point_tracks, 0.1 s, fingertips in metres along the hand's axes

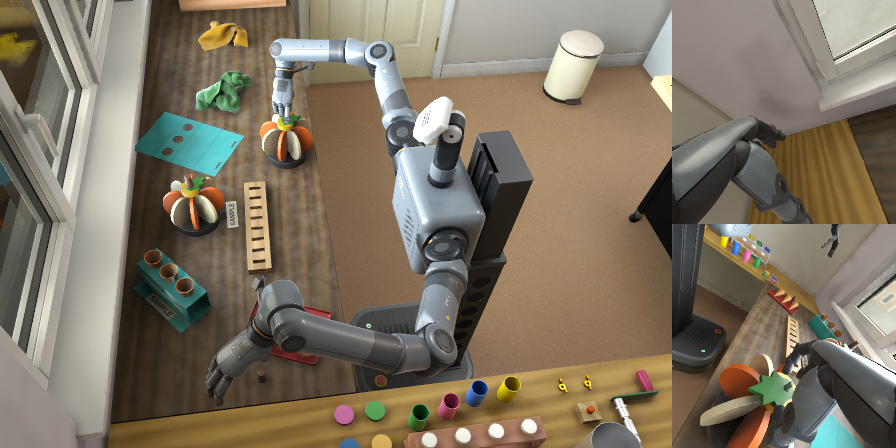R -171 -375 2035, -2 64 77, -15 76 -64, 28, tips 17 16 108, 27 77 109, 6 45 63, -14 43 56. L -199 300 1178, -3 62 78, 83 -42 37, 96, tips 17 13 122, 29 -106 123, 6 -107 125, -18 -107 121. Base. Camera 1541, 3 -62 -78
0: (284.7, 87.8, 1.943)
1: (287.6, 111.5, 2.050)
2: (284.8, 120.3, 2.020)
3 thumb: (0.017, 0.016, 0.108)
4 index: (0.027, 0.077, 0.109)
5 middle: (0.006, 0.045, 0.063)
6 ring: (-0.014, 0.043, 0.056)
10: (230.6, 343.7, 1.085)
11: (262.0, 356.3, 1.200)
12: (211.2, 385.9, 1.157)
13 thumb: (0.017, 0.013, 0.122)
14 index: (0.029, -0.106, 0.123)
15 middle: (0.006, -0.107, 0.125)
16 ring: (-0.018, -0.107, 0.121)
base: (0.000, 0.000, 0.000)

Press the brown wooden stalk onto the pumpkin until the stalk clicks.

0: (284.6, 83.4, 1.928)
1: (287.5, 107.3, 2.036)
2: (284.6, 116.6, 2.004)
3 thumb: (0.017, 0.015, 0.108)
4 index: (0.027, 0.079, 0.110)
5 middle: (0.006, 0.043, 0.070)
6 ring: (-0.014, 0.040, 0.063)
10: (230.5, 343.8, 1.085)
11: (261.9, 356.4, 1.200)
12: (211.1, 386.0, 1.157)
